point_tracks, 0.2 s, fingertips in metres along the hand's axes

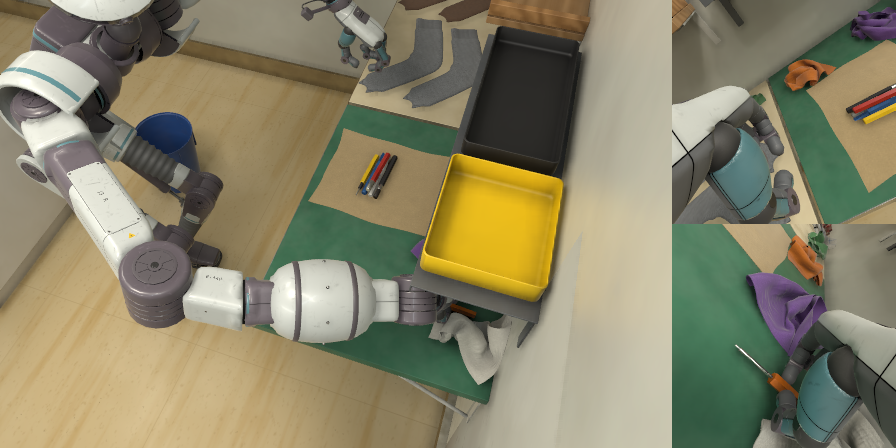R 251 179 1220, 37 62 69, 42 -77 47, 1, tips 24 42 133, 27 71 136, 9 55 82. L 71 -399 1434, 2 57 82, -94 -26 20, 11, tips 24 -36 133, 26 -80 135, 9 -54 93. Base. Camera 1918, -1 -56 -83
0: (437.1, 274.7, 1.137)
1: (448.7, 309.5, 1.215)
2: (451.8, 301.4, 1.225)
3 thumb: (0.024, 0.042, 0.133)
4 index: (0.027, 0.071, 0.136)
5 middle: (0.009, 0.055, 0.082)
10: (364.1, 26.8, 1.335)
11: (357.2, 65.7, 1.437)
12: (368.6, 68.2, 1.431)
13 thumb: (0.024, -0.036, 0.133)
14 index: (0.026, -0.080, 0.135)
15 middle: (0.009, -0.054, 0.093)
base: (0.000, 0.000, 0.000)

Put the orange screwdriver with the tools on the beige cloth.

0: (437.1, 272.8, 1.130)
1: (448.9, 307.7, 1.209)
2: (451.9, 299.9, 1.218)
3 thumb: (0.025, 0.046, 0.132)
4 index: (0.027, 0.068, 0.135)
5 middle: (0.009, 0.054, 0.083)
10: (364.1, 26.7, 1.335)
11: (357.2, 65.6, 1.437)
12: (368.6, 68.1, 1.431)
13 thumb: (0.024, -0.037, 0.133)
base: (0.000, 0.000, 0.001)
